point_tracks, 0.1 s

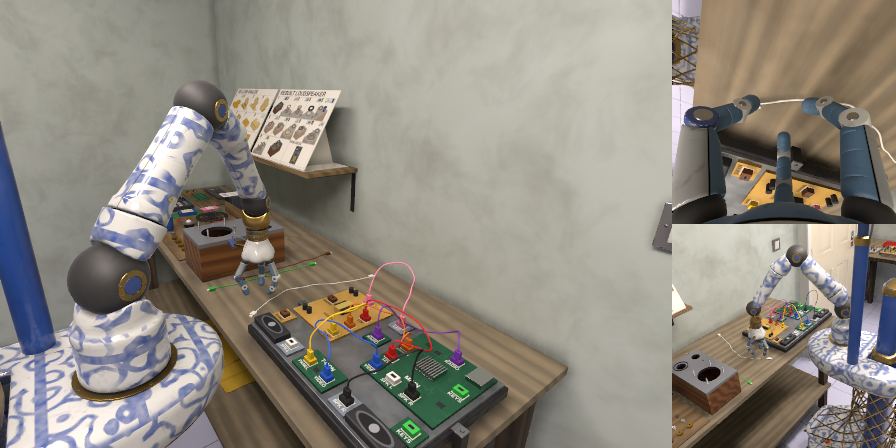R -215 178 1073, -2 94 33, 83 -17 53, 53, tips 0 -39 146, 27 16 147, -28 16 146. Base. Camera 588, 2 -94 -33
0: (257.0, 246.7, 1.033)
1: (246.7, 289.1, 1.054)
2: (270.7, 282.6, 1.093)
3: (0.000, -0.039, 0.146)
4: (0.027, 0.016, 0.147)
5: (-0.028, 0.016, 0.146)
base: (0.000, 0.000, 0.000)

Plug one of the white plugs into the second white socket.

0: (256.2, 250.0, 1.025)
1: (247.4, 294.0, 1.039)
2: (268.3, 284.8, 1.091)
4: (0.028, 0.016, 0.147)
